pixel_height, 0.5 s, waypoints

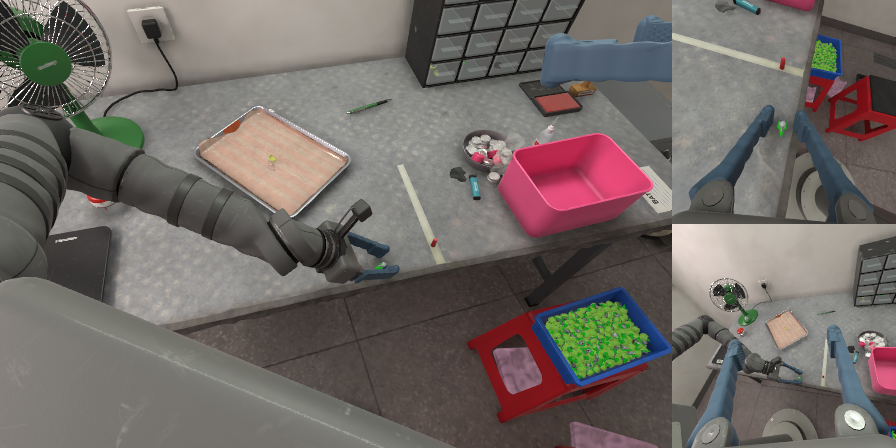R 217 165 276, -55 43 72, 83 18 53, 124. L 95 635 336, 69 68 23, 33 -1 -94, 30. Camera 664, 0 83 55, 100 0 0

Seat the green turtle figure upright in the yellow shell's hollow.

L384261025501500500478
